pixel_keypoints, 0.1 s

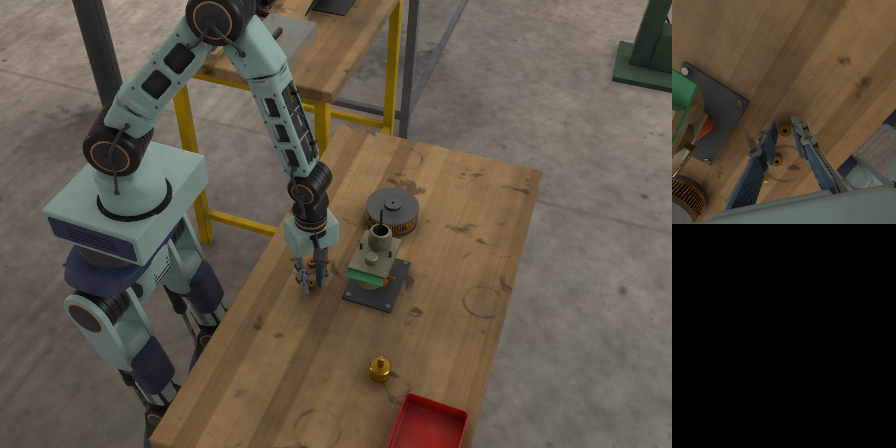R -50 121 1502, -1 70 71, -88 33 -34, 26. Base. Camera 1185, 0 -70 -71

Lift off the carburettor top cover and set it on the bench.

R475523497487575499464588497 B500500500
